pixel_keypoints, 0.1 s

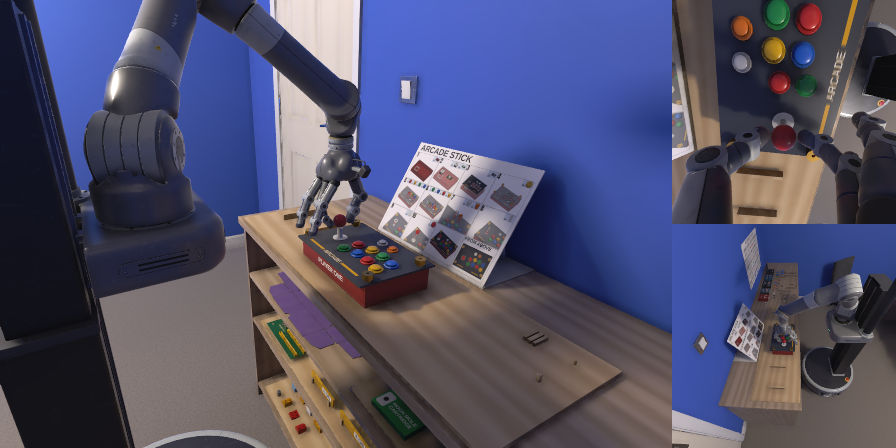R 10 -16 1012, -1 93 36, -83 19 -52, 38, tips 0 -32 176, 30 97 175, 0 29 178, -30 97 175. Base. Camera 477, 1 -93 -36

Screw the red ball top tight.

R504420500514486502491493497t500495500i500521488m500505500r500519489 B500500500
